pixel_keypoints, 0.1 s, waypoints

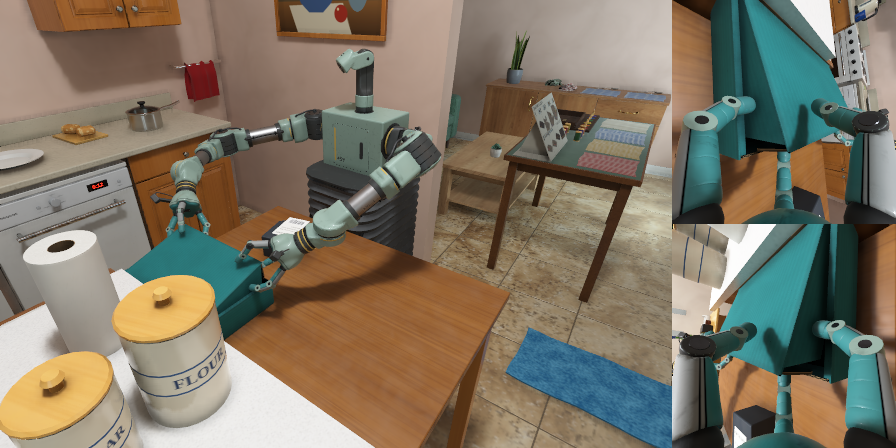R -442 36 1156, 18 86 -49, -7 50 86, 71, tips 0 -43 146, 39 22 147, -37 22 147. L -217 119 1002, -85 47 22, -52 -72 -47, 71, tips 0 43 146, 40 -22 147, -37 -22 147. Base. Camera 710, -1 -87 -50

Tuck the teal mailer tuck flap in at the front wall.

R351467500347508505354527499t500499500i495498499m500500501 L453536502405555506423584497t500500500i496502500m506499499 B499499500
